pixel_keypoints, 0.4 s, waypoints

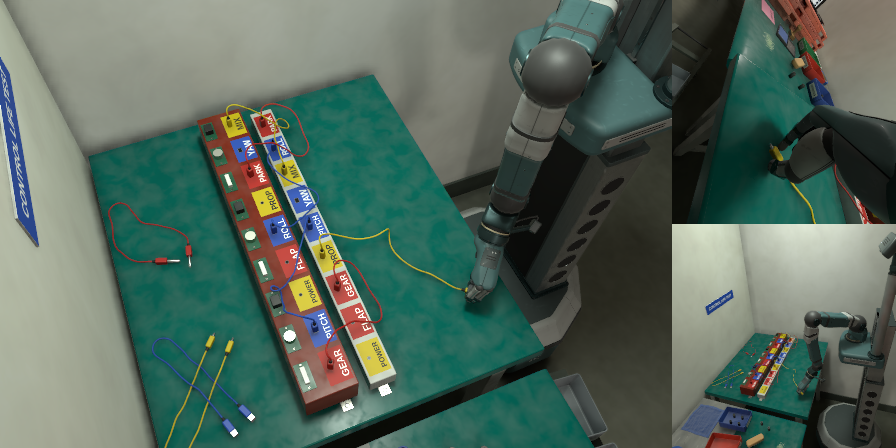R 292 143 1359, -20 51 84, -22 81 -54, 9, tips 15 30 124, 15 65 126, 6 44 74. Base. Camera 1226, 0 -55 -83

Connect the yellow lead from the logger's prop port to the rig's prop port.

R656560501634590500633603504t500507501i501490500m500500500 B500500500
